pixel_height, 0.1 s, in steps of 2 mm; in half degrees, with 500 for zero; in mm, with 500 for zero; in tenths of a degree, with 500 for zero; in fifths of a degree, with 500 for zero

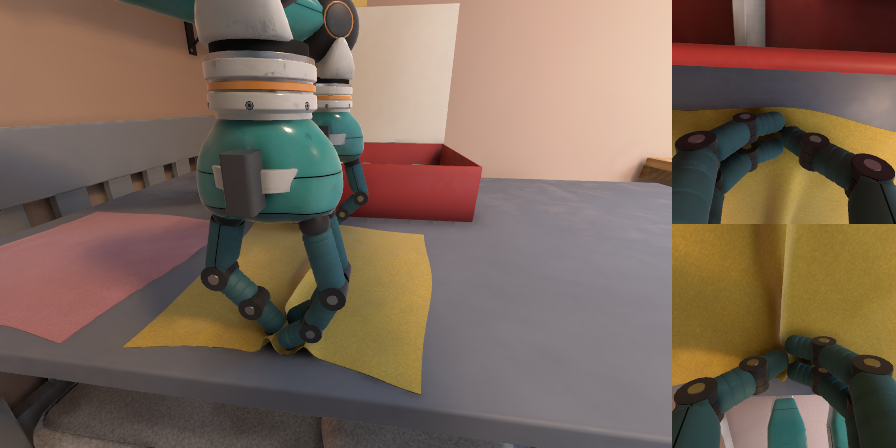R -42 153 181, -1 100 0, 99 1 -14, 0, tips 0 -6 140, 12 9 143, -12 9 143. L -10 154 389, 0 100 0, 99 0 -14, 0, tips 0 6 140, 12 -8 143, -12 -8 143. Base. Head 8 22. Camera 967, 0 37 93, 100 0 0

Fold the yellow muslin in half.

R280320407t500499501i500500501m500499501 L328221407500500500521t500513506i500488504m500488504 B500500500
